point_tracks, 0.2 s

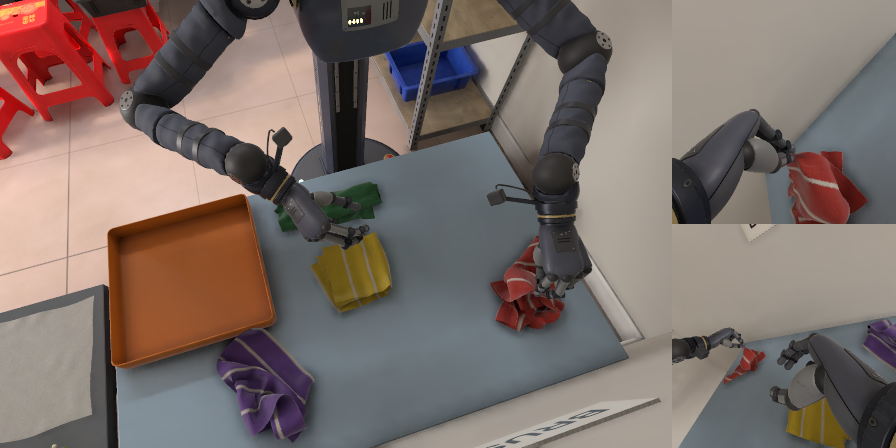R 39 -10 721, 87 6 50, 20 87 -45, 35, tips 15 22 125, 24 72 125, 6 72 125, -10 40 66, -21 39 60. L 392 126 738, 13 73 67, 1 -67 74, 0, tips 15 -39 125, 23 -47 124, 5 -47 126, -10 -43 56, -22 -42 50. Base. Camera 847, -3 -45 -89
0: (297.0, 212.8, 0.661)
1: (352.8, 205.0, 0.733)
2: (359.5, 230.4, 0.709)
3: (0.015, 0.022, 0.125)
4: (0.024, 0.072, 0.125)
5: (0.006, 0.072, 0.125)
6: (-0.010, 0.040, 0.066)
7: (-0.021, 0.039, 0.060)
10: (558.0, 245.7, 0.657)
11: (539.8, 285.5, 0.745)
12: (543.7, 293.9, 0.730)
13: (0.015, -0.039, 0.125)
14: (0.023, -0.047, 0.124)
15: (0.005, -0.047, 0.126)
16: (-0.010, -0.043, 0.056)
17: (-0.022, -0.042, 0.050)
base: (0.000, 0.000, 0.000)

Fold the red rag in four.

0: (296.9, 212.9, 0.661)
1: (352.8, 205.1, 0.733)
2: (359.4, 230.4, 0.709)
7: (-0.021, 0.039, 0.059)
10: (557.9, 244.6, 0.656)
11: (539.8, 284.6, 0.743)
12: (543.9, 293.0, 0.729)
13: (0.016, -0.058, 0.118)
14: (0.022, -0.042, 0.122)
15: (0.005, -0.040, 0.121)
16: (-0.010, -0.042, 0.056)
17: (-0.021, -0.042, 0.050)
